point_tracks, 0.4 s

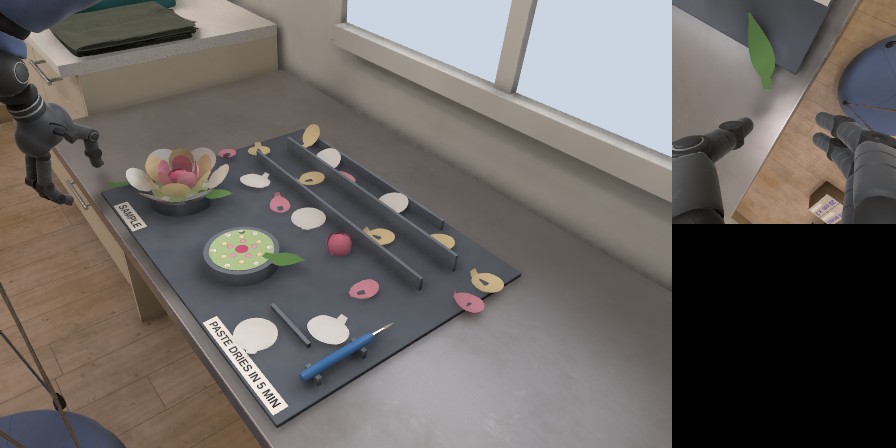R -532 -97 1138, 11 59 80, -46 74 -49, 81, tips 0 -52 177, 15 51 178, -15 51 178. Base. Camera 634, 3 -80 -60
0: (46.3, 133.9, 1.042)
1: (93.4, 159.3, 1.163)
2: (59.7, 193.4, 1.113)
3: (0.000, -0.052, 0.177)
4: (0.015, 0.051, 0.178)
5: (-0.015, 0.051, 0.178)
base: (0.000, 0.000, 0.000)

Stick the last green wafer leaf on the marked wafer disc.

0: (55.9, 123.6, 1.028)
1: (92.9, 165.6, 1.134)
2: (56.2, 187.6, 1.076)
3: (0.000, -0.047, 0.177)
4: (0.015, 0.045, 0.178)
5: (-0.015, 0.046, 0.178)
